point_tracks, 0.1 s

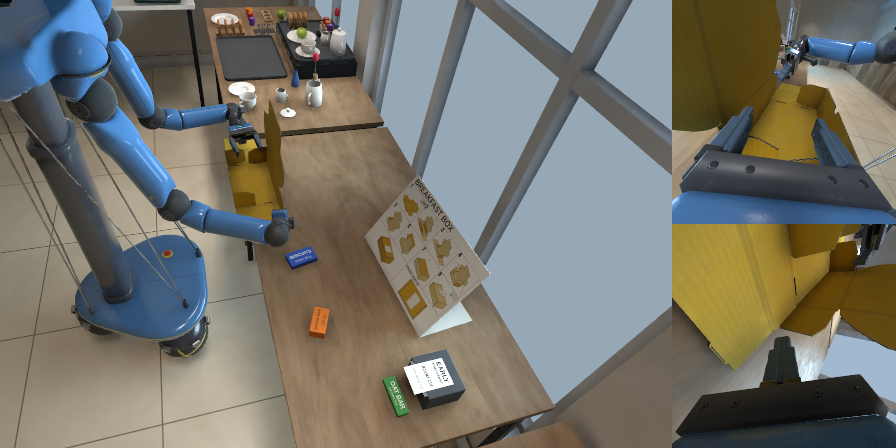R -185 -24 1570, -2 -25 97, -8 -96 -25, 0. L -339 -289 1733, 41 78 -47, -90 27 -34, 82. Base. Camera 1971, 9 -68 -73
0: (279.2, 224.8, 1.454)
1: (282.9, 218.9, 1.573)
2: (282.3, 213.4, 1.568)
10: (238.6, 128.0, 1.790)
11: (235.1, 151.7, 1.716)
12: (260.5, 146.2, 1.751)
base: (0.000, 0.000, 0.000)

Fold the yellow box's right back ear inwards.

0: (287.1, 220.4, 1.483)
1: (291.8, 215.4, 1.602)
2: (291.3, 209.9, 1.598)
10: (239.1, 130.0, 1.798)
11: (235.4, 153.7, 1.724)
12: (261.2, 148.5, 1.760)
